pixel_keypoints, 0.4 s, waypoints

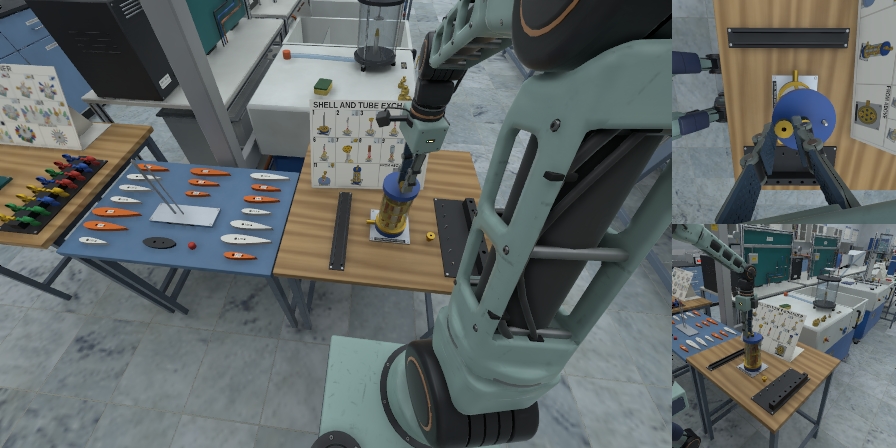R 177 -110 643, 0 59 81, -15 -80 58, 24. Base. Camera 704, 0 -59 -81

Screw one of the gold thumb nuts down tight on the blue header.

R580374499564439508572429491
